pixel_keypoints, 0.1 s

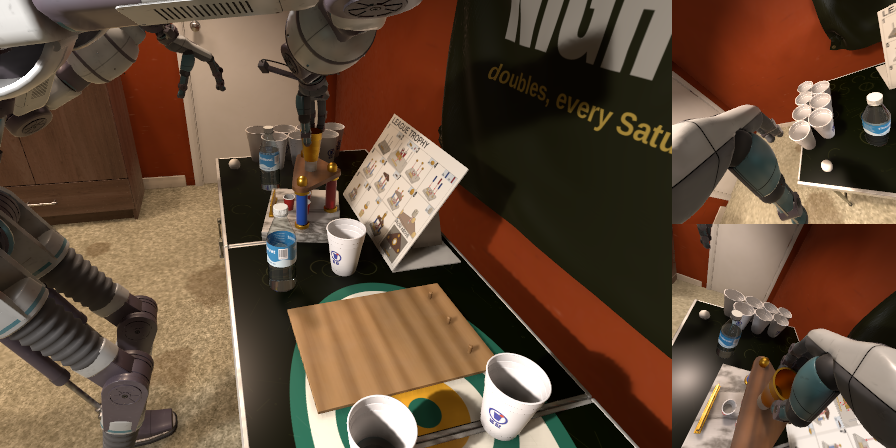R -66 -235 1091, -5 85 53, 24 -50 83, 46, tips 21 26 153, 34 92 154, 9 93 154. L -432 -434 1333, -4 84 54, -69 37 -62, 119, tips 21 14 152, 30 -130 154, 6 -130 154. Base. Camera 624, 5 -85 -52

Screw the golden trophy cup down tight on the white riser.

R474296500468370508479362492t502515497i499491499m500490497 L360238500 B500500500
